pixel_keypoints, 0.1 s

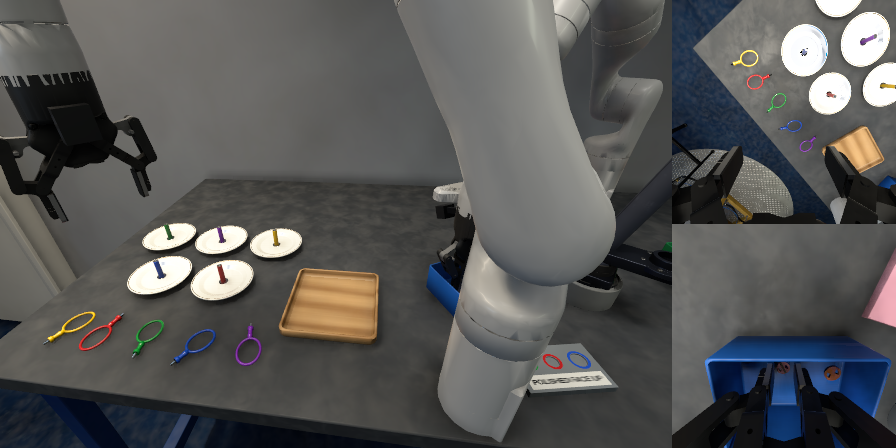R 237 98 573, 3 86 51, 93 -20 29, 22. L -301 -33 404, 2 86 51, 69 -38 61, 85. Camera 418, -2 -86 -51

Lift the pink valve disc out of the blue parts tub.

R640499504 L224314500
